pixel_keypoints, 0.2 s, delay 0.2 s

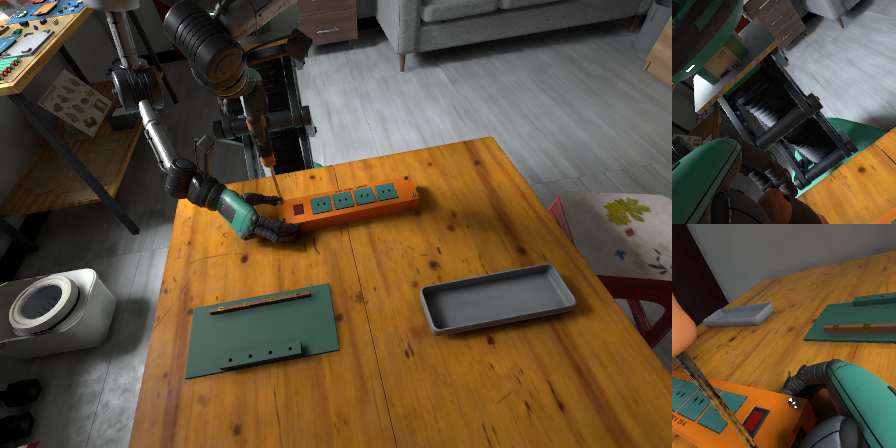R -103 -17 725, 83 6 55, 37 69 -62, 68, tips 15 6 124, 24 90 125, 7 89 125, -10 43 56, -22 42 51. L -128 -160 590, 7 61 79, 15 78 -61, 24, tips 14 -27 124, 23 -65 125, 6 -67 126, -10 -43 56, -21 -38 54. Base. Camera 1237, -10 -64 -77

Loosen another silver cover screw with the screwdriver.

R393480500446469494455504506t503530497i498483500m499484498r500499500l501500500 L405262509426371516425355500t503473491i498512496m499515494r500500500l501500500 B500500500
